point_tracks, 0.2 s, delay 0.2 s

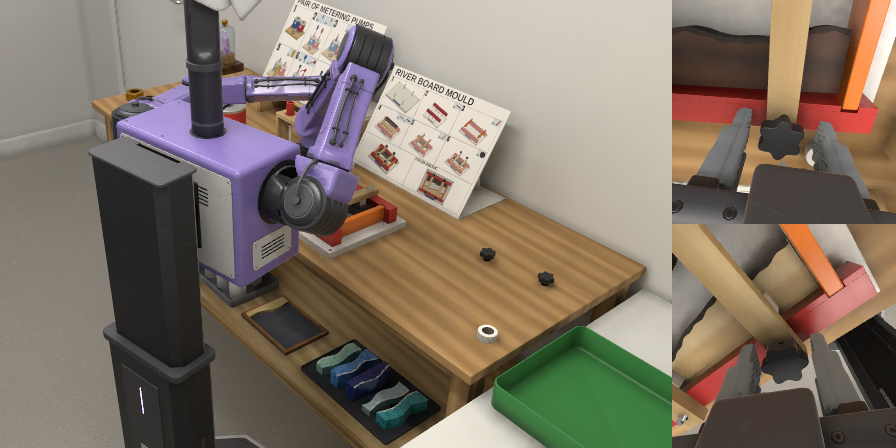R -54 -47 1772, -4 86 51, 22 51 -83, 46. L -3 -161 1969, -4 86 51, -55 -45 70, 56. Base. Camera 958, 4 -86 -51
0: (313.4, 157.6, 1.711)
1: (309.6, 196.5, 1.800)
2: (314.9, 209.8, 1.745)
10: (335.4, 120.0, 1.907)
11: (326.0, 156.6, 1.995)
12: (341.7, 167.7, 1.942)
base: (0.000, 0.000, 0.000)

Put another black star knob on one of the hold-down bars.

0: (315.8, 149.6, 1.699)
1: (312.0, 189.3, 1.787)
2: (317.1, 202.5, 1.732)
10: (334.6, 110.9, 1.899)
11: (325.2, 148.1, 1.988)
12: (340.9, 158.9, 1.934)
